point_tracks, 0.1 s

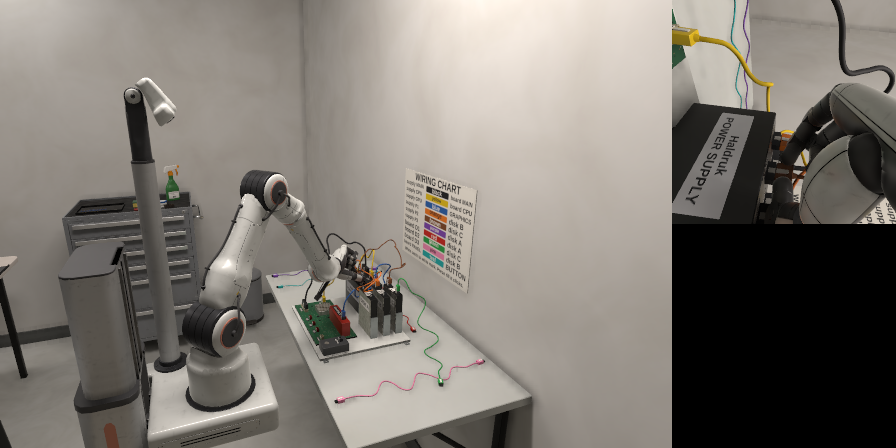R 93 197 1635, 76 35 55, -39 -43 81, 6, tips 23 47 154, 25 85 157, 9 64 89, -15 61 79, -31 60 72. Base. Camera 814, -1 -96 -29
0: (335.4, 264.2, 1.570)
1: (360.2, 274.8, 1.625)
2: (357.2, 271.3, 1.646)
3: (0.023, 0.047, 0.154)
4: (0.025, 0.085, 0.157)
5: (0.009, 0.064, 0.089)
6: (-0.015, 0.061, 0.079)
7: (-0.031, 0.060, 0.072)
base: (0.000, 0.000, 0.000)

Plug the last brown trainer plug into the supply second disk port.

0: (335.5, 264.4, 1.570)
1: (360.3, 275.1, 1.624)
2: (357.2, 271.3, 1.647)
3: (0.022, 0.045, 0.154)
4: (0.025, 0.087, 0.157)
5: (0.009, 0.064, 0.090)
